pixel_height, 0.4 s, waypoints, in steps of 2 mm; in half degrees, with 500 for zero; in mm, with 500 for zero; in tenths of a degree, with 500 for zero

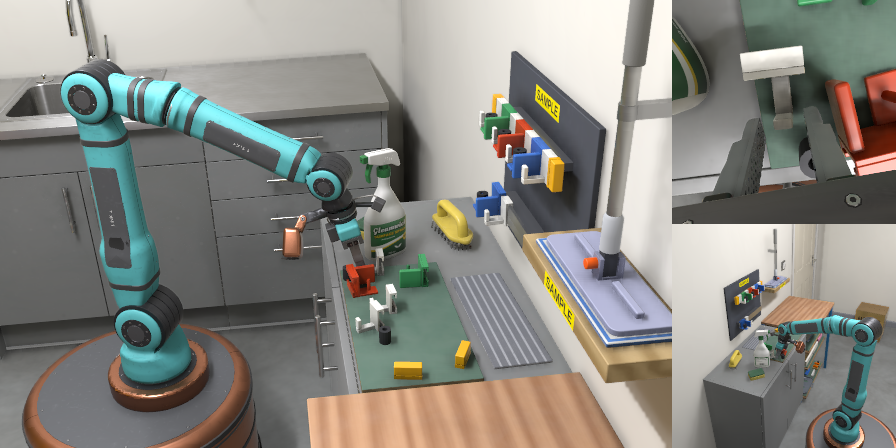R 10 886 1519, 25 97 4, 15 0 -99, 32. Base. Camera 1730, -2 46 89, 100 5 0

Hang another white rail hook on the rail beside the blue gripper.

R359266414500500499468 B500500500
